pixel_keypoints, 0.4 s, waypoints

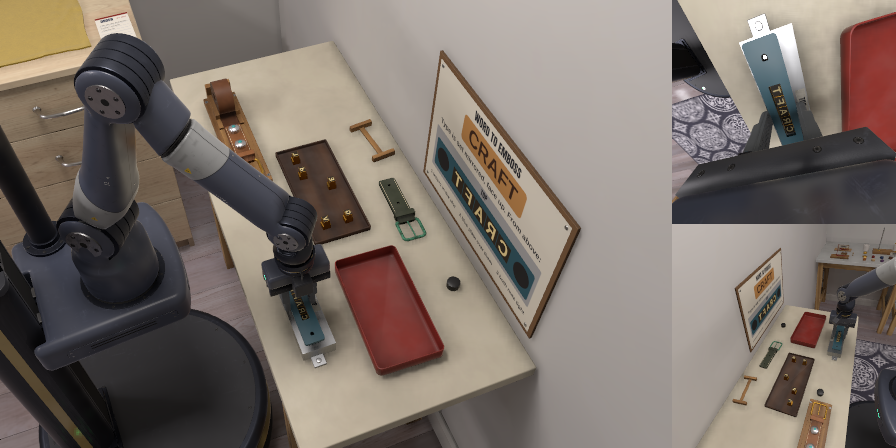R -69 140 1247, 1 62 78, 93 -28 22, 37. Base. Camera 1117, 0 -62 -78

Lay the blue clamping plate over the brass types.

R459560507451621507475609505 B500500500
